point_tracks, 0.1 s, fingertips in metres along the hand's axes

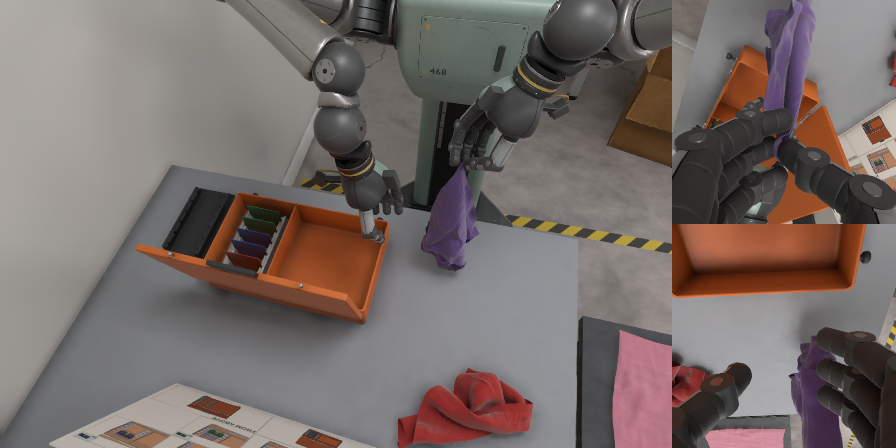R 85 -5 838, 34 58 74, 26 -81 52, 46, tips 0 -32 145, 23 31 147, 0 31 147, -23 31 147. L 208 -97 711, -33 58 74, 19 81 -55, 0, tips 0 5 142, 23 -4 144, 0 -11 147, -23 -3 144. Base. Camera 896, -9 -55 -83
0: (361.9, 177.6, 0.749)
1: (377.6, 235.3, 0.821)
2: (385.0, 206.3, 0.855)
3 thumb: (0.000, -0.032, 0.145)
4 index: (0.023, 0.031, 0.147)
5 middle: (0.000, 0.031, 0.147)
6 ring: (-0.023, 0.031, 0.147)
10: (517.2, 100.0, 0.622)
11: (471.0, 165.2, 0.705)
12: (466.5, 155.8, 0.716)
13 thumb: (0.000, 0.005, 0.142)
14 index: (0.023, -0.004, 0.144)
15 middle: (0.000, -0.011, 0.147)
16 ring: (-0.023, -0.003, 0.144)
base: (0.000, 0.000, 0.000)

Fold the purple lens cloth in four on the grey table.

0: (362.0, 177.5, 0.749)
1: (377.7, 235.3, 0.821)
2: (385.1, 206.3, 0.855)
3 thumb: (0.000, -0.033, 0.145)
10: (517.4, 100.0, 0.622)
11: (471.1, 165.2, 0.705)
12: (466.6, 155.8, 0.716)
13 thumb: (0.000, 0.000, 0.139)
15 middle: (0.000, -0.002, 0.144)
16 ring: (-0.023, -0.004, 0.144)
